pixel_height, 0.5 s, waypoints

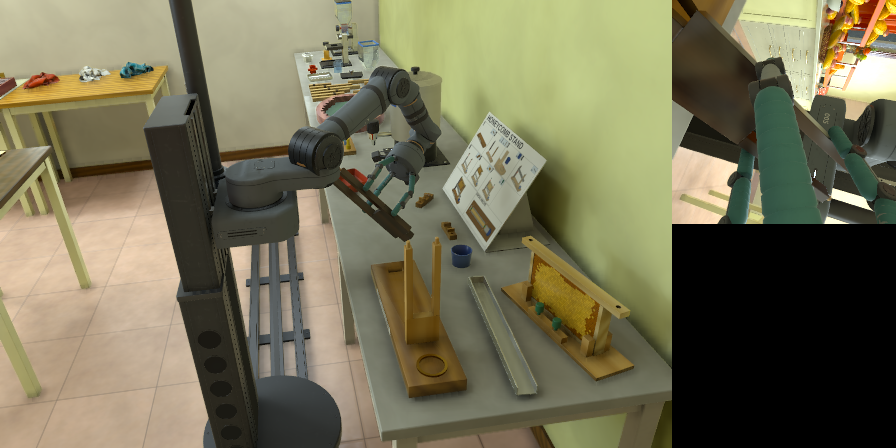R 59 682 1320, -55 36 -75, 45 -63 -63, 100. Base. Camera 865, -3 49 87, 100 7 0

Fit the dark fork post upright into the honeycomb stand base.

R388204206490451548492 B500500500
